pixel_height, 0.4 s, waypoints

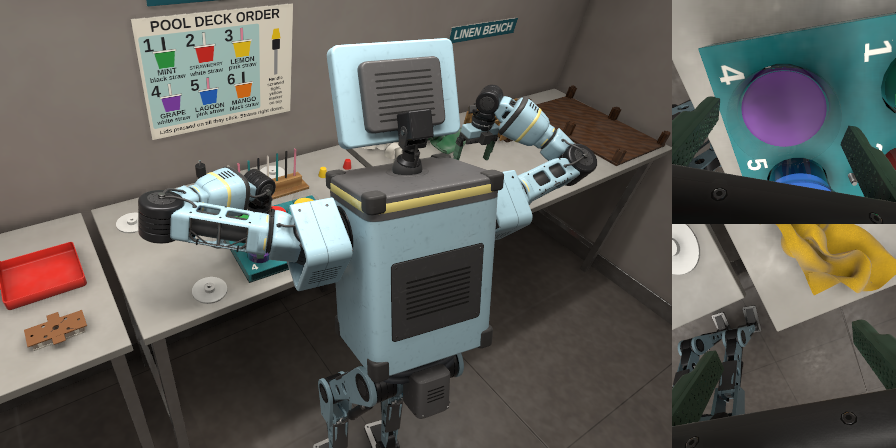R 511 822 1351, 0 100 0, 93 0 38, 110. L -143 998 1082, 0 100 1, -13 -1 99, 104. Base. Camera 1086, 5 64 76, 100 -9 0

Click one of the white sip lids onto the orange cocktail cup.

R470157264 L277226127500500500500 B500500500
